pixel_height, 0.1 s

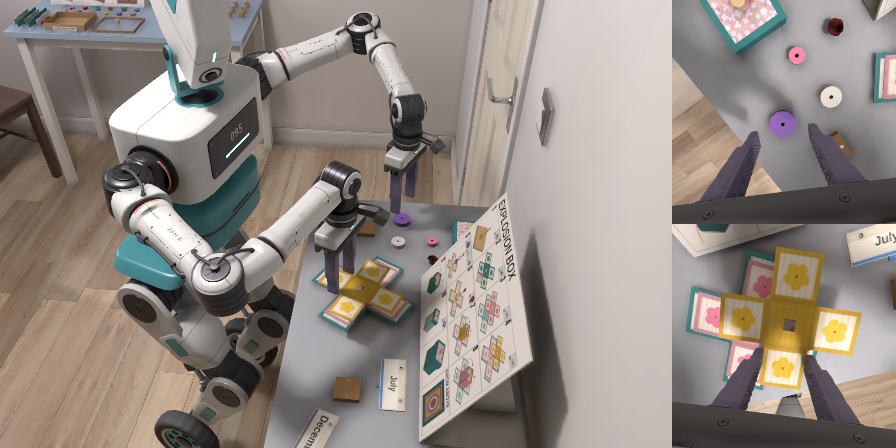R 2 962 949, 0 100 0, -50 0 -87, 56. L 157 976 1232, 0 100 0, -54 0 -84, 66. Base. Camera 1046, -1 65 76, 100 1 0

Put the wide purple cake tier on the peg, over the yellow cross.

R343262084501510500495 L402199070 B500500500
